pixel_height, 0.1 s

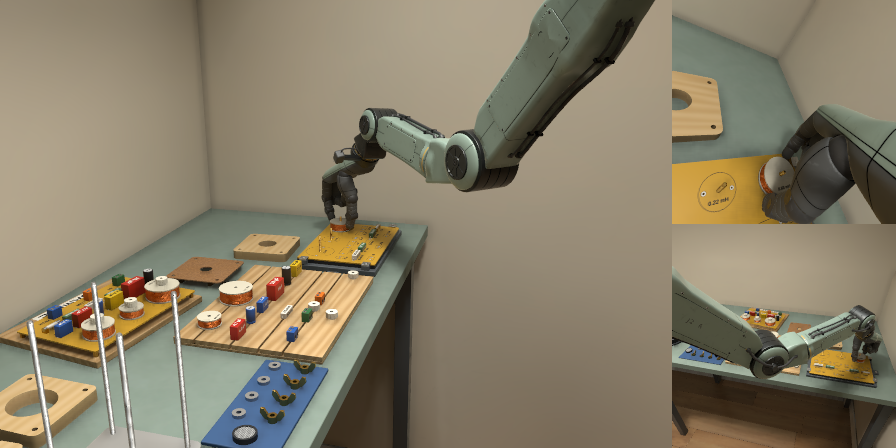R 6 454 1472, 0 100 0, -55 0 83, 35, tips 20 19 149, 19 94 150, 8 52 89, -13 48 80. Camera 503, 0 30 95, 100 1 0

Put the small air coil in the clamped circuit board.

R339207074500500500499t499500500i500500500m500500499r500501499
